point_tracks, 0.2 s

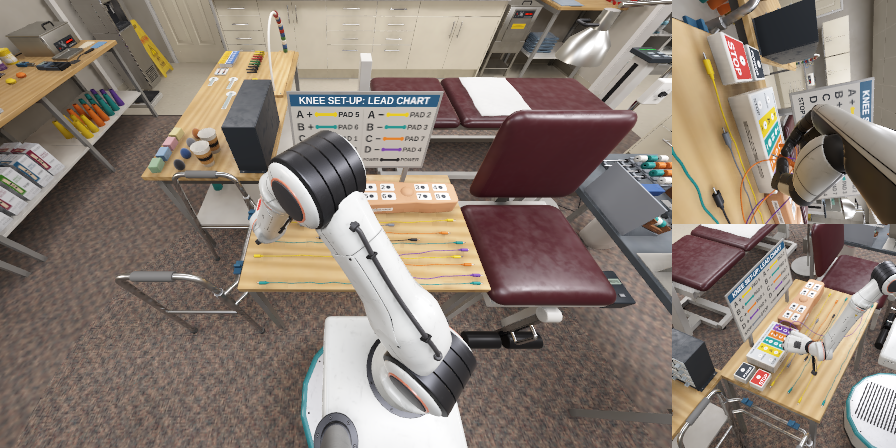R -93 -55 948, 60 18 78, -29 -86 42, 0, tips 26 53 155, 26 79 157, 9 65 89, -15 62 79, -31 60 72. Base. Head 0 54. Camera 864, 0 -58 -81
0: (288.7, 201.5, 0.855)
1: (312.1, 211.2, 0.944)
2: (310.9, 206.9, 0.953)
3: (0.026, 0.053, 0.155)
4: (0.026, 0.079, 0.157)
5: (0.009, 0.065, 0.089)
6: (-0.015, 0.062, 0.079)
7: (-0.031, 0.060, 0.072)
base: (0.000, 0.000, 0.000)
head: (0.001, 0.951)

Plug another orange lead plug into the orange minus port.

0: (286.6, 202.7, 0.842)
1: (307.3, 215.7, 0.937)
2: (306.4, 211.3, 0.945)
3: (0.029, 0.073, 0.144)
4: (0.030, 0.061, 0.146)
